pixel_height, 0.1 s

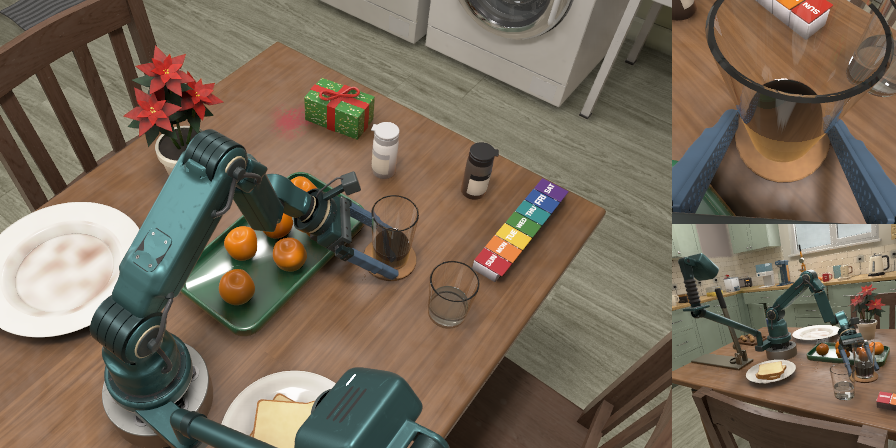R 90 892 668, 77 64 2, 3 0 -100, 80. Camera 917, 0 78 63, 100 0 0

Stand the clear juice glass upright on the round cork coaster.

R380245038500500500500
